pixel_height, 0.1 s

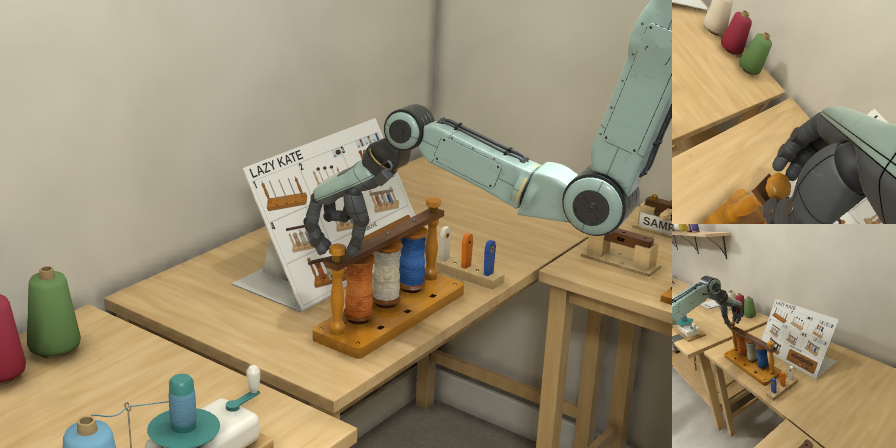R 8 815 1810, 1 100 0, -93 1 37, 33, tips 19 30 149, 31 82 150, 8 83 150, -13 49 79. Base. Camera 1013, 0 39 92, 100 -1 0

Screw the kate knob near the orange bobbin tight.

R337244197500470500500t500500500i500500500m500500500r500500499 B500500500
